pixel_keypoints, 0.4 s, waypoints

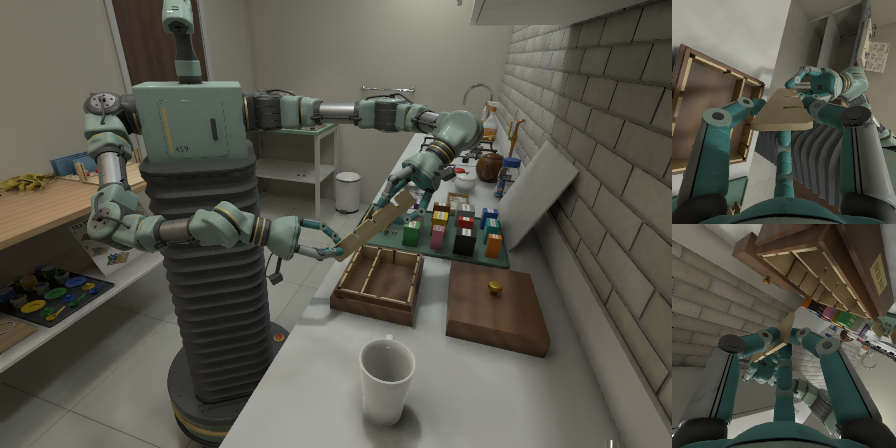R 0 52 752, 95 22 24, -13 -45 88, 5, tips 0 -14 147, 8 5 147, -7 5 147. L 113 -32 740, -69 73 -4, -44 -46 -77, 40, tips 0 31 147, 24 -16 147, -22 -12 146. Base. Camera 533, 1 -90 -44

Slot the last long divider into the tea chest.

R446517501501544480497523519t500533478i464479465m534479465 L588417500547467503555486496t500499500i499500500m500500500 B500500500
